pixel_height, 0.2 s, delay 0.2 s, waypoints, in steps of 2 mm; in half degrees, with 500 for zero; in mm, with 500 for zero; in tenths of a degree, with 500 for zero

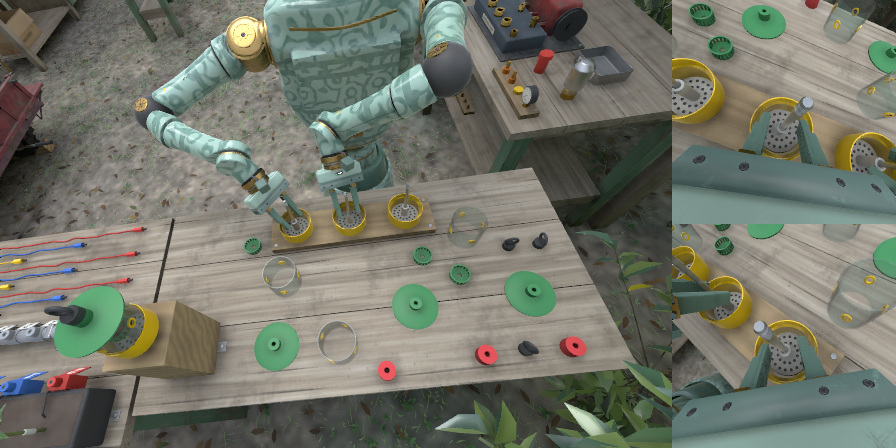R -204 681 425, 51 78 -37, -59 0 -81, 38. L -52 680 438, 16 77 -62, -97 0 -25, 38. Base. Camera 1581, -11 86 50, 99 12 0

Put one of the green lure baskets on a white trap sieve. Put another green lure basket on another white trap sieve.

R267212460509516511524 L344190495500501500500 B500500500
